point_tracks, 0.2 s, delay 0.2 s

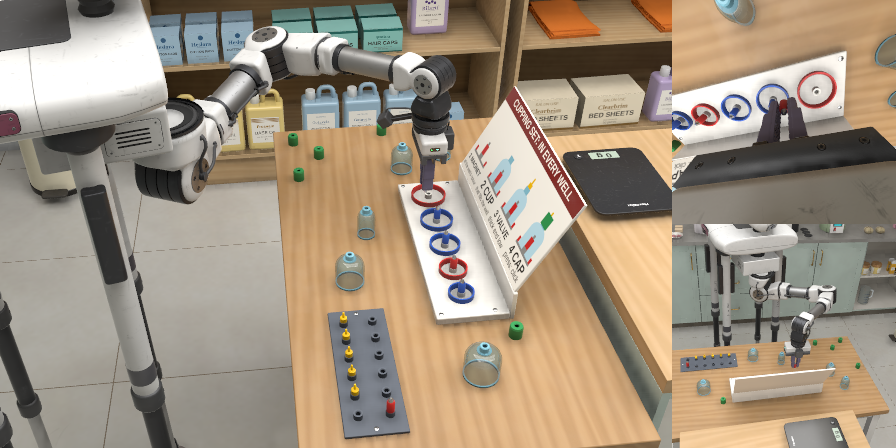R 177 -84 1565, 2 80 60, -9 -60 79, 12. Base. Camera 991, -2 -79 -61
0: (428.8, 126.8, 1.492)
1: (427.0, 184.6, 1.552)
2: (424.0, 175.5, 1.577)
base: (0.000, 0.000, 0.000)

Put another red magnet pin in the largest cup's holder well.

0: (432.1, 123.4, 1.554)
1: (429.8, 177.4, 1.619)
2: (427.9, 171.9, 1.634)
